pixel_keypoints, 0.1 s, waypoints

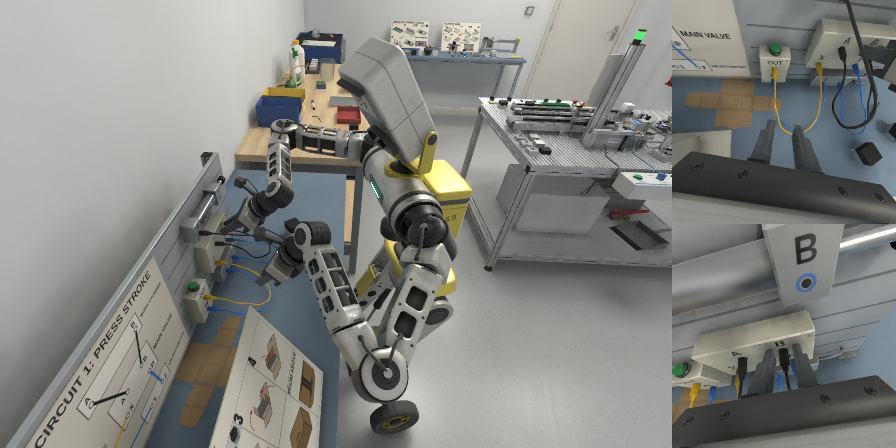R -321 9 991, -81 43 39, 5 -62 78, 25. L -175 127 823, -61 49 62, 29 -59 75, 24. Base. Camera 834, 2 -78 -62

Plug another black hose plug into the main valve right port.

R420477499388512496394495503 L453544500432567500423586500 B500500500
